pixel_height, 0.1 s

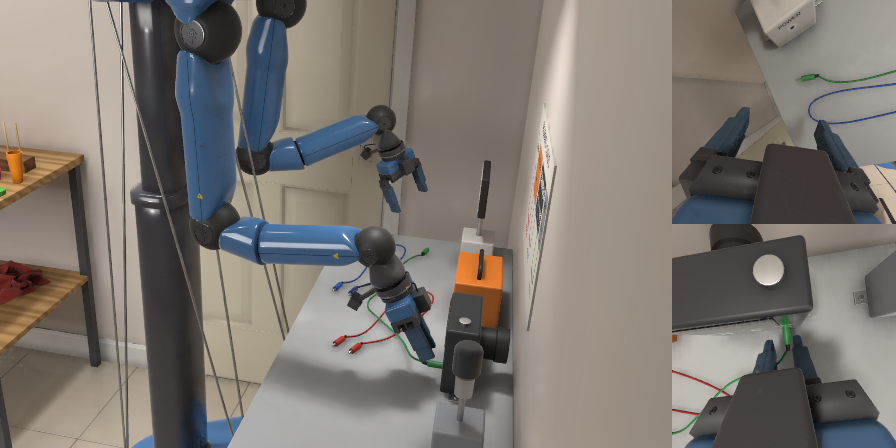R 196 741 1136, 48 87 -9, -17 -1 -99, 26. L 215 677 1744, 39 92 6, -70 33 -63, 94. Base. Camera 812, 2 40 92, 100 -4 0

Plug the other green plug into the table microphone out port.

R417327094499487504500 L407196135500500500500 B500500500
